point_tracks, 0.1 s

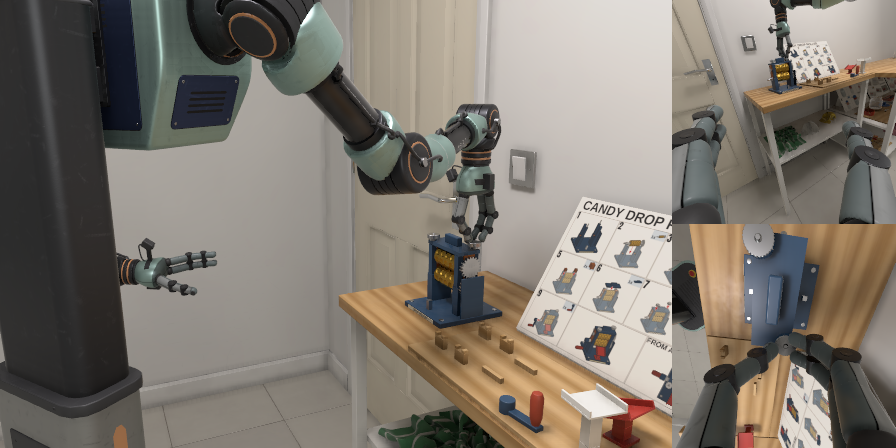R 289 22 1201, 2 97 24, 84 -15 52, 11, tips 0 -15 145, 12 13 146, -12 14 146. L -309 114 1307, 100 2 -9, -9 42 -90, 126, tips 0 75 145, 12 -74 147, -12 -74 147. Base. Camera 1339, -2 -97 -23
0: (474.4, 176.7, 1.172)
1: (467.2, 234.5, 1.193)
2: (477.6, 232.1, 1.209)
3: (0.000, -0.015, 0.145)
4: (0.012, 0.013, 0.146)
5: (-0.012, 0.014, 0.146)
10: (149.2, 271.4, 1.318)
11: (189.6, 289.6, 1.241)
12: (209.3, 257.9, 1.373)
13: (0.000, 0.075, 0.145)
14: (0.012, -0.074, 0.147)
15: (-0.012, -0.074, 0.147)
base: (0.000, 0.000, 0.000)

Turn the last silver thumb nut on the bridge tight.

0: (473.8, 178.6, 1.173)
1: (464.6, 235.6, 1.199)
2: (479.4, 234.8, 1.202)
3: (0.000, -0.014, 0.145)
4: (0.012, 0.015, 0.147)
5: (-0.012, 0.013, 0.147)
10: (149.3, 271.4, 1.318)
11: (189.7, 289.6, 1.241)
12: (209.4, 257.9, 1.373)
